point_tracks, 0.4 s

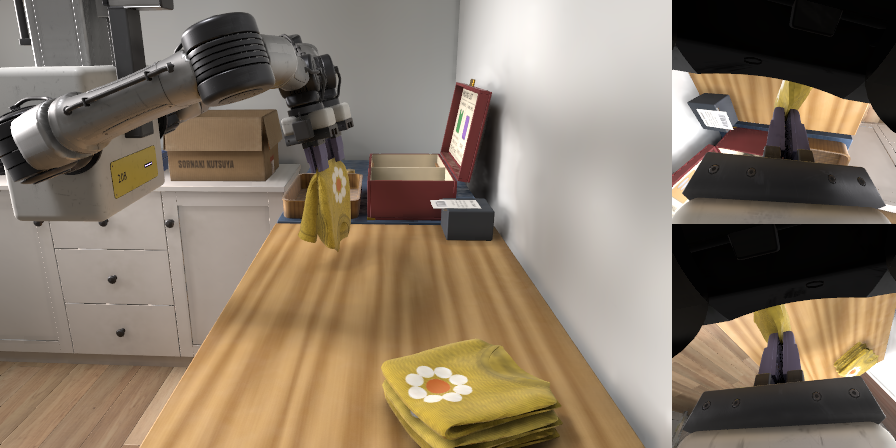R -33 -117 1037, 23 95 23, 92 -14 -36, 4. L 0 -149 1132, 24 94 23, -92 14 36, 4. Base. Camera 427, -1 -95 -31
0: (303.3, 103.5, 1.009)
1: (312.7, 164.9, 1.041)
2: (323.7, 162.7, 1.032)
10: (321.3, 99.2, 1.104)
11: (329.6, 155.5, 1.136)
12: (340.0, 153.4, 1.128)
base: (0.000, 0.000, 0.000)

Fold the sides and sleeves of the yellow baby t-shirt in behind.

0: (302.3, 100.5, 1.009)
1: (314.3, 161.7, 1.038)
2: (323.4, 159.5, 1.031)
10: (320.3, 96.5, 1.104)
11: (330.8, 152.6, 1.134)
12: (339.3, 150.6, 1.127)
